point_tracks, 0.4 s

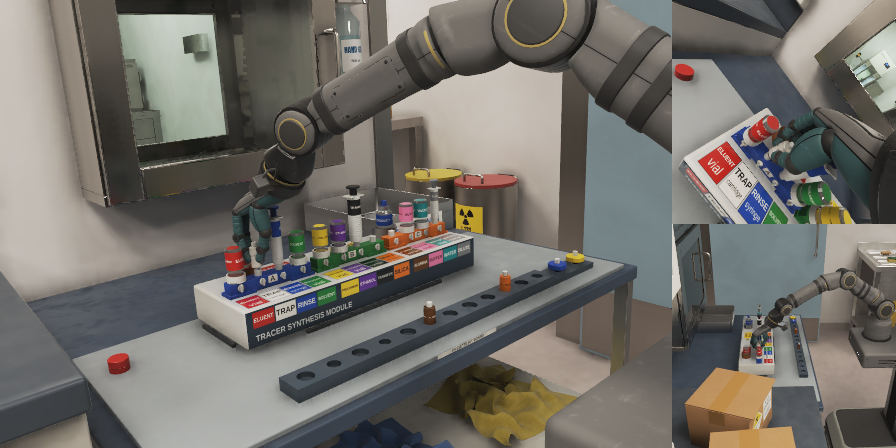R -116 46 854, 5 96 26, -74 -14 66, 5, tips 12 32 103, 20 49 105, 3 51 105. Base. Camera 1145, -7 -97 -25
0: (247.6, 173.1, 0.823)
1: (260.8, 256.1, 0.845)
2: (249.4, 253.1, 0.862)
3: (0.012, 0.032, 0.103)
4: (0.020, 0.049, 0.105)
5: (0.003, 0.051, 0.105)
base: (0.000, 0.000, 0.000)

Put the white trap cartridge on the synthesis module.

0: (248.0, 179.4, 0.824)
1: (261.1, 262.0, 0.847)
2: (252.2, 259.8, 0.861)
3: (0.015, 0.051, 0.095)
4: (0.018, 0.039, 0.101)
5: (0.004, 0.040, 0.100)
